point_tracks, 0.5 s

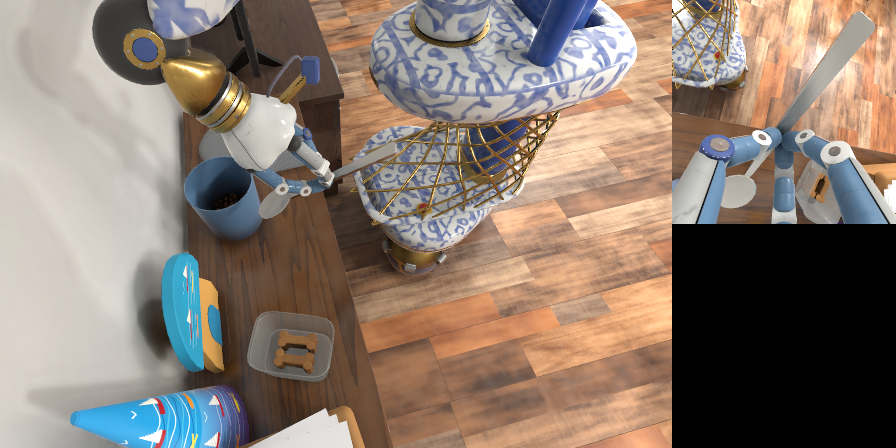R -21 -61 503, 60 40 69, -2 87 -49, 0, tips 0 -12 145, 4 4 146, -6 4 146. Camera 633, -4 -51 -86
0: (252.6, 126.0, 0.420)
1: (319.6, 171.9, 0.508)
2: (319.1, 183.9, 0.498)
3: (0.000, -0.012, 0.145)
4: (0.004, 0.004, 0.146)
5: (-0.006, 0.004, 0.146)

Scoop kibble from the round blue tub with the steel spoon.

0: (201.5, 112.4, 0.427)
1: (291.0, 158.7, 0.494)
2: (273.2, 192.5, 0.468)
3: (0.000, 0.015, 0.127)
4: (-0.029, -0.017, 0.112)
5: (0.027, -0.016, 0.113)
